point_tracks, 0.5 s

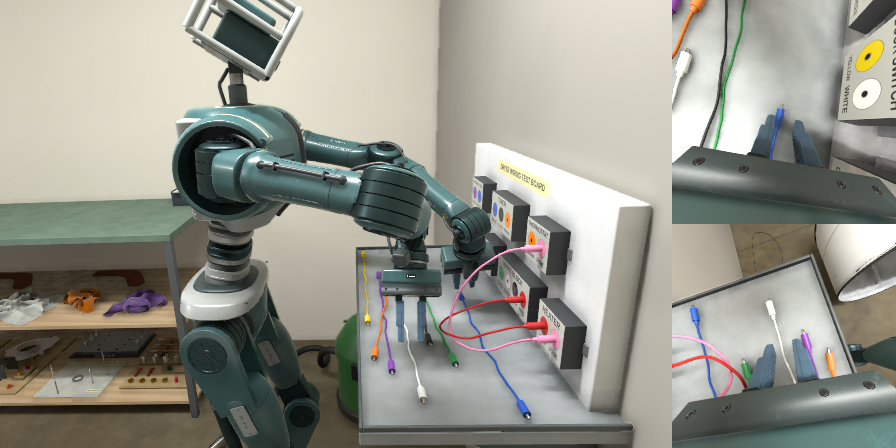R 139 206 821, -3 97 -24, -99 0 13, 25. L 309 141 1070, 14 66 74, 99 -12 -8, 25. Base. Camera 507, -4 -96 -29
0: (409.4, 270.0, 0.850)
1: (422.2, 335.0, 0.818)
2: (397.9, 334.2, 0.824)
10: (467.0, 250.6, 0.982)
11: (472.5, 280.4, 1.068)
12: (453.6, 282.3, 1.072)
base: (0.000, 0.000, 0.000)

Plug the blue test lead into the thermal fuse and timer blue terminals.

0: (409.4, 270.0, 0.850)
1: (422.2, 334.9, 0.818)
2: (397.9, 334.2, 0.824)
10: (464.1, 262.3, 0.997)
11: (468.8, 291.0, 1.084)
12: (450.0, 292.0, 1.088)
